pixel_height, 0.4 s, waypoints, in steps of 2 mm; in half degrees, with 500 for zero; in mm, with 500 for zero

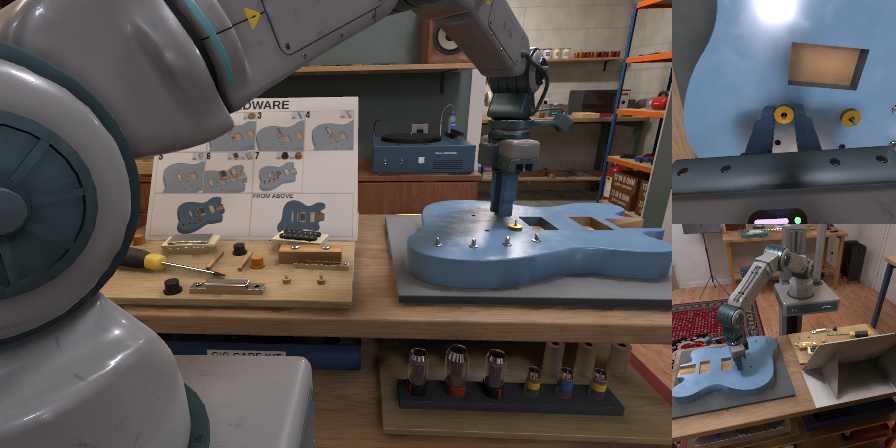R 289 199 682, 0 100 0, 11 0 -99, 20. Camera 1134, -1 31 95, 100 2 0

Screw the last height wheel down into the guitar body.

R500206468500612499497
